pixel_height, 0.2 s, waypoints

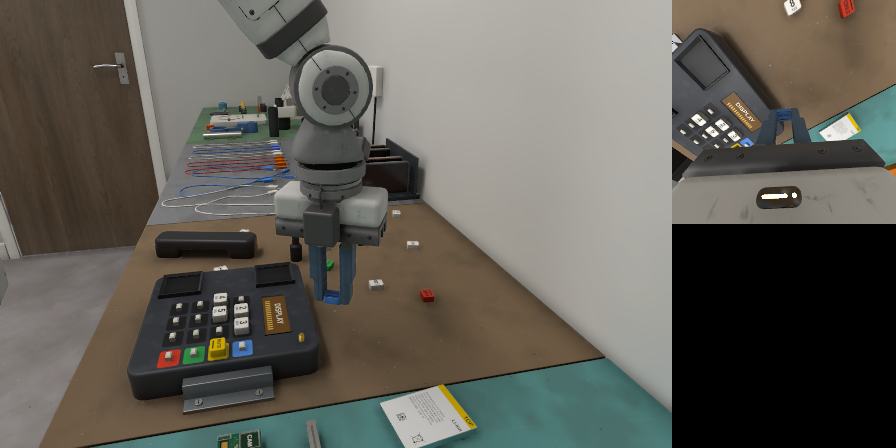R -3 263 414, 1 100 1, 96 -1 -28, 19. Base. Camera 339, 0 40 92, 100 0 0

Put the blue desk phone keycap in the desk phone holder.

R284303075500552501494 B500500500
